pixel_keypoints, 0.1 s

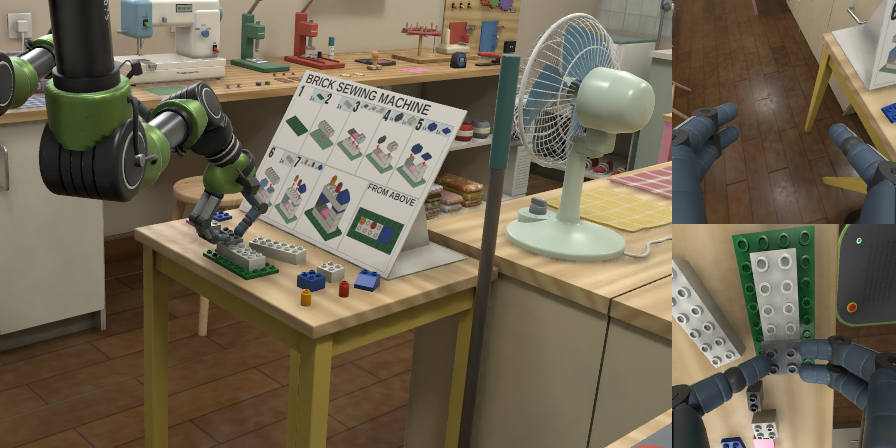R -176 27 1504, -4 94 33, -77 18 -61, 21, tips 0 -19 127, 12 19 129, -12 19 129. L -359 -183 1802, 62 54 57, 38 44 -82, 83, tips 0 51 145, 12 -49 147, -12 -49 147. Base. Camera 1323, 6 -95 -32

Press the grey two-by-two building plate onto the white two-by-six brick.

R394422501400524497386528503t500516492i500487495m500487495 L274305501326376499314347502t500500500i500500500m500500500 B500500500
